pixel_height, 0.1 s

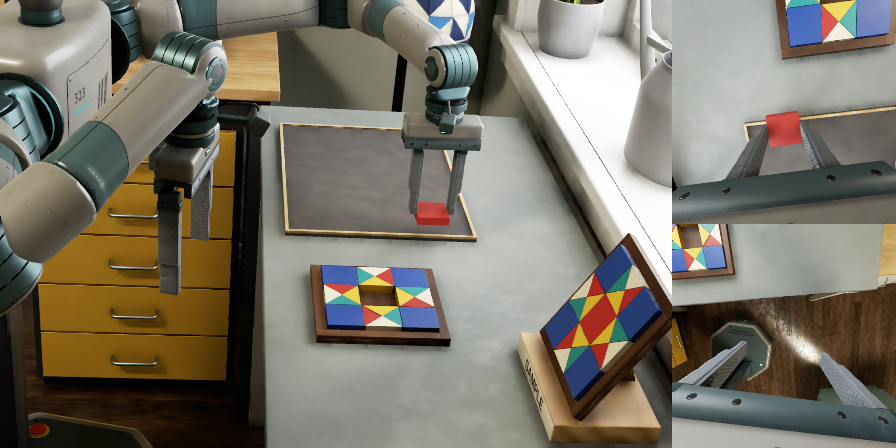R -133 740 1232, 0 100 0, -16 0 -99, 128. L 240 899 1722, 0 100 0, -100 0 -9, 55. Camera 967, 4 48 88, 100 -8 0

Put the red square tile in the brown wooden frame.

R185255227500500500500 L418218076500500500495
